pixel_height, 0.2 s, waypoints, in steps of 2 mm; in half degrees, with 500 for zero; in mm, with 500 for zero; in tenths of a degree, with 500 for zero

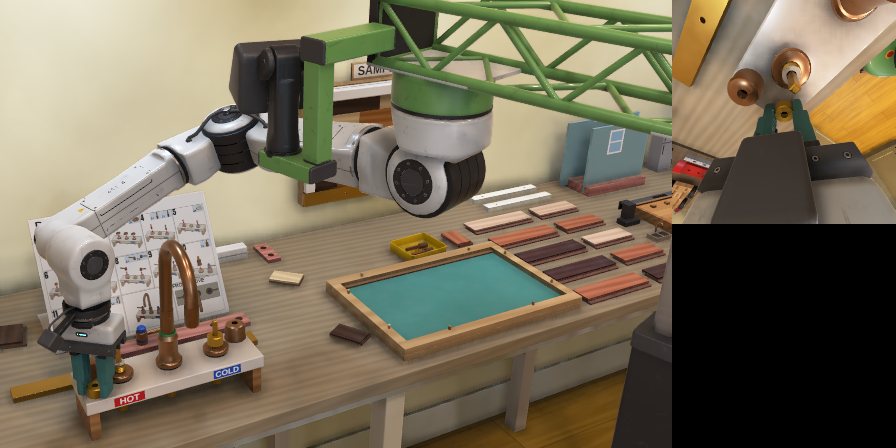R -350 788 1104, 0 100 0, 98 0 -18, 26. Base. Camera 1670, 1 41 91, 100 -3 0

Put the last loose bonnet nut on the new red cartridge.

R094383442501500501474 B500500500
